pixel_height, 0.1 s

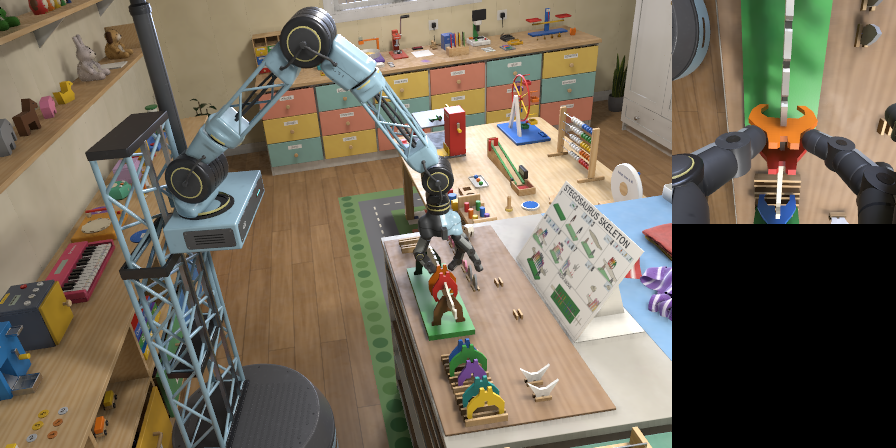R 187 886 1297, 2 100 1, 100 -2 7, 32, tips 0 -29 176, 30 96 176, 0 27 178, -30 96 176. Camera 1071, -6 48 87, 99 12 0

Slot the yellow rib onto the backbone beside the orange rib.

R441264187500500500501t500500500i500517490m500500500r500517490
